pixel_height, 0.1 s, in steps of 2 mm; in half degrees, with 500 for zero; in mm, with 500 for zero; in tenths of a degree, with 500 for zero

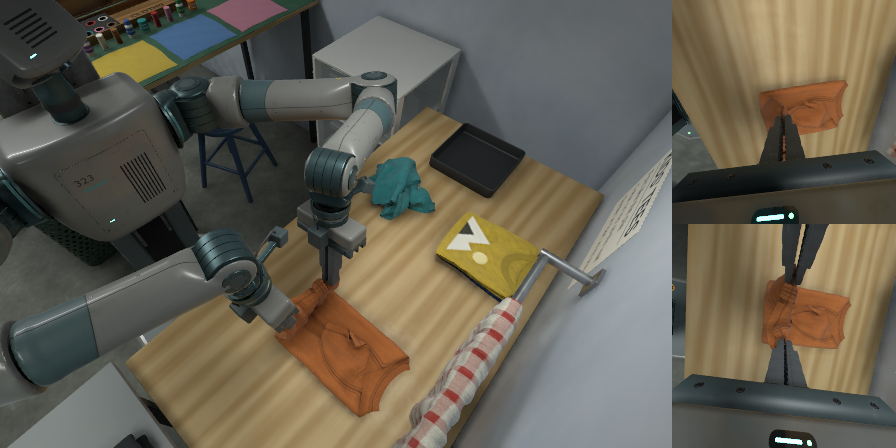R -96 679 251, 21 98 5, 73 -12 -67, 3. L -13 678 343, -1 98 -22, 76 -13 -64, 5. Base. Camera 1608, 0 82 57, 100 0 0

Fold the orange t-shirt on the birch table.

R290323464500500500502 L333279465500500500495
